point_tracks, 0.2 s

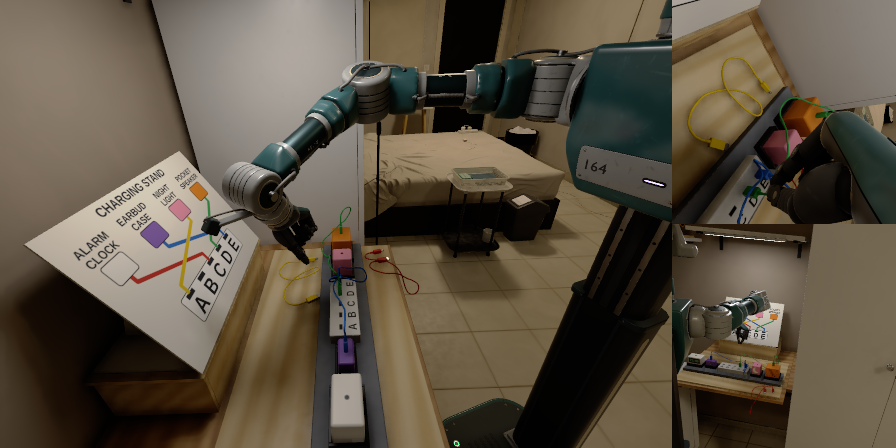R -67 70 640, 45 81 38, -11 -37 92, 0, tips 15 40 124, 17 51 125, 7 43 71, -10 40 63, -21 39 57. Base. Camera 556, -5 -87 -49
0: (273.9, 209.1, 0.593)
1: (303.5, 257.9, 0.630)
2: (303.3, 253.5, 0.649)
3: (0.015, 0.040, 0.124)
4: (0.017, 0.051, 0.125)
5: (0.007, 0.043, 0.071)
6: (-0.010, 0.040, 0.063)
7: (-0.021, 0.039, 0.057)
base: (0.000, 0.000, 0.000)

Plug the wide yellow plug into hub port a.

0: (270.8, 221.3, 0.609)
1: (302.7, 265.2, 0.652)
2: (301.5, 260.8, 0.670)
3: (0.015, 0.036, 0.124)
4: (0.016, 0.056, 0.126)
5: (0.006, 0.043, 0.072)
6: (-0.010, 0.040, 0.064)
7: (-0.021, 0.039, 0.058)
